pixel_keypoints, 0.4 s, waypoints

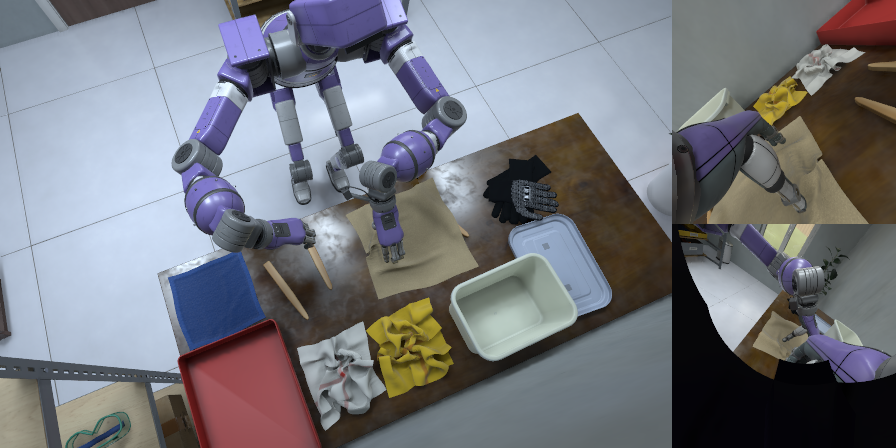R -112 40 1083, 0 35 94, 96 -28 11, 50, tips 15 14 124, 21 79 125, 4 79 125, -12 80 122. L 128 50 1191, 4 34 94, -32 -89 34, 84, tips 15 2 126, 21 -95 127, 4 -101 126, -12 -100 122. Base. Camera 1200, 0 -35 -94

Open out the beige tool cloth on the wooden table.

R449497500440529500470516500t500499500i500500500m500500500r500500500 L539512515534510513545557514t500501498i500501498m500505500r500507500 B500500500
